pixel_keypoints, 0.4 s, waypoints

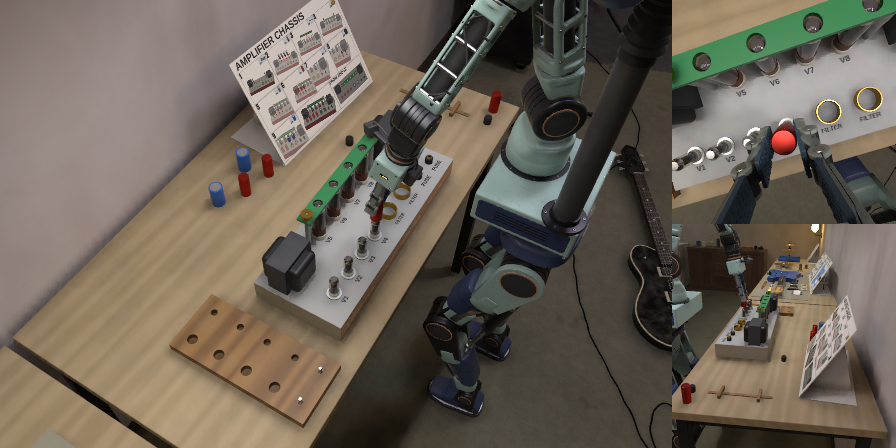R 87 -47 1347, -20 49 85, 56 -66 50, 26. Base. Camera 2040, 0 -62 -79

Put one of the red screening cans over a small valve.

R554435519534488519543470516
